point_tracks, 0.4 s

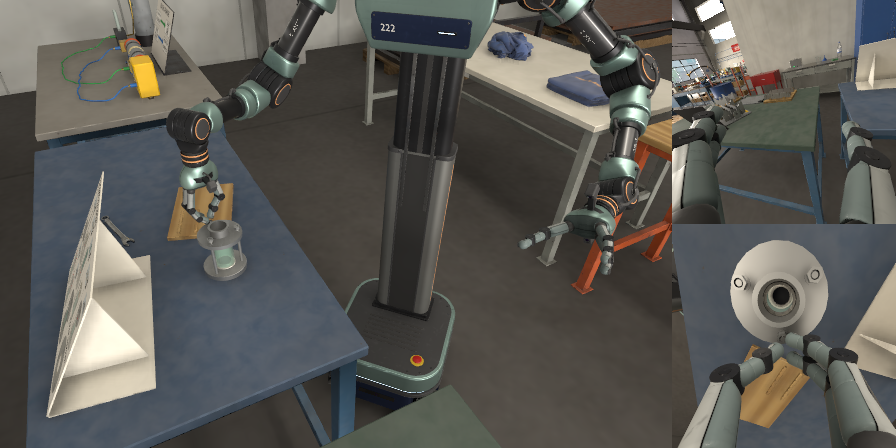R -317 -23 1148, 0 80 60, -76 38 -52, 2, tips 0 -9 145, 12 10 146, -12 10 146. L 421 52 865, -71 48 -52, -66 -19 72, 126, tips 0 75 145, 12 -74 147, -12 -74 147. Base. Camera 808, 0 -80 -60
0: (197.2, 171.0, 1.076)
1: (209.7, 211.8, 1.153)
2: (201.7, 215.1, 1.142)
3: (0.000, -0.009, 0.145)
4: (0.012, 0.010, 0.146)
5: (-0.012, 0.010, 0.146)
10: (590.0, 220.2, 0.927)
11: (524.8, 242.3, 0.918)
12: (605.4, 261.2, 0.812)
13: (0.000, 0.075, 0.145)
14: (0.012, -0.074, 0.147)
15: (-0.012, -0.074, 0.147)
base: (0.000, 0.000, 0.000)

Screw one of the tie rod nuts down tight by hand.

0: (197.2, 173.8, 1.078)
1: (209.9, 213.8, 1.157)
2: (201.9, 218.0, 1.143)
3: (0.000, -0.011, 0.146)
10: (590.1, 220.5, 0.927)
11: (524.8, 242.6, 0.917)
12: (605.5, 261.5, 0.812)
